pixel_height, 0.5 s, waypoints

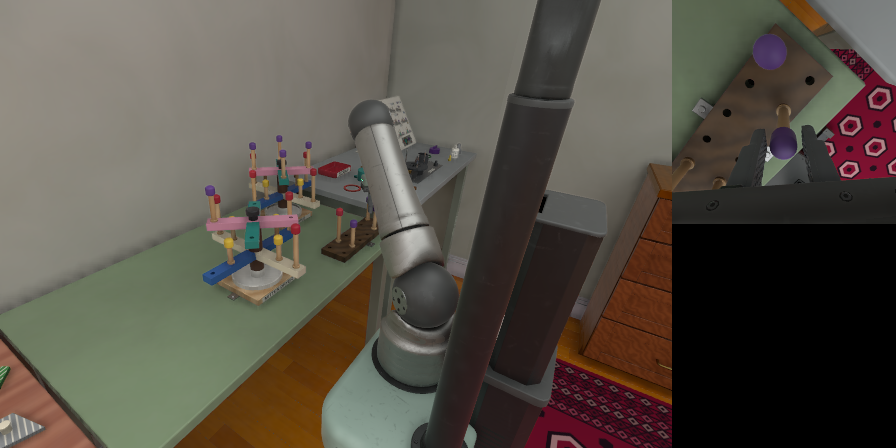R 158 518 1125, 0 100 0, 98 0 20, 32. Base. Camera 618, 2 46 89, 100 -4 0

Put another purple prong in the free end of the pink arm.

R375202121500500500469 B500500500
